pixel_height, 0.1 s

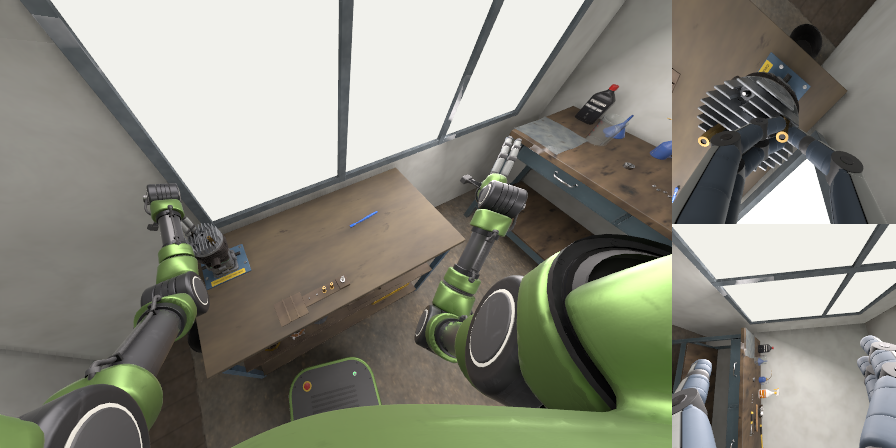R 489 493 560, 46 0 89, 0 -100 0, 126, tips 0 -87 139, 12 86 140, -12 85 140. L -559 755 491, 3 100 -4, -87 4 48, 0, tips 0 11 146, 12 -7 145, -12 -5 146. Base. Camera 1028, 0 82 57, 100 0 0

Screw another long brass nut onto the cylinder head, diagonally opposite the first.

R495164536500500500499t500500500i500501499m500500499 L186229277500534499500t500487494i500506497m500507496 B500500500
